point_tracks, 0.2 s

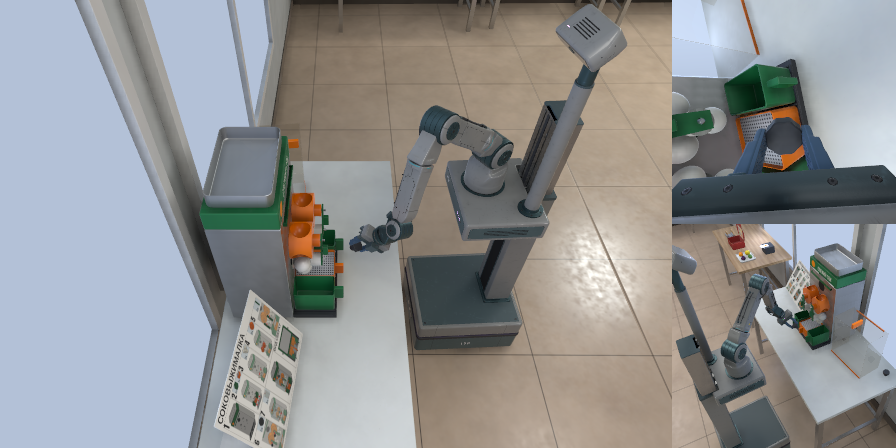R 78 77 1746, -57 27 77, 77 51 39, 40. Base. Camera 1547, -1 -65 -76
0: (378.1, 235.9, 1.653)
1: (350.4, 240.3, 1.734)
2: (363.0, 248.5, 1.758)
base: (0.000, 0.000, 0.000)

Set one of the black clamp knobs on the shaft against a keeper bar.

0: (379.4, 237.0, 1.639)
1: (352.5, 242.0, 1.718)
2: (356.4, 244.6, 1.729)
